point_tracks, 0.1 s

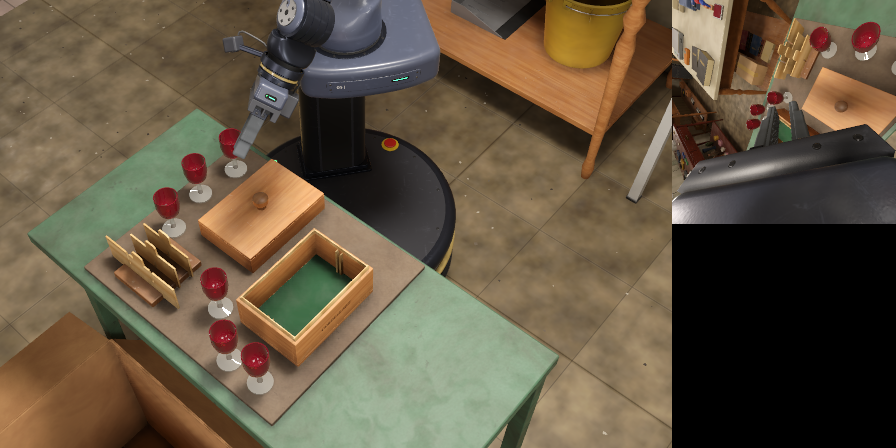R -148 -122 1367, -46 82 34, -5 -40 91, 18. Base. Camera 1260, -2 -61 -79
0: (274.4, 79.2, 1.326)
1: (240.5, 149.7, 1.350)
2: (241.6, 142.0, 1.384)
base: (0.000, 0.000, 0.000)

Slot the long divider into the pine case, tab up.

0: (241.5, 92.4, 1.301)
1: (210.5, 163.1, 1.337)
2: (215.4, 153.8, 1.370)
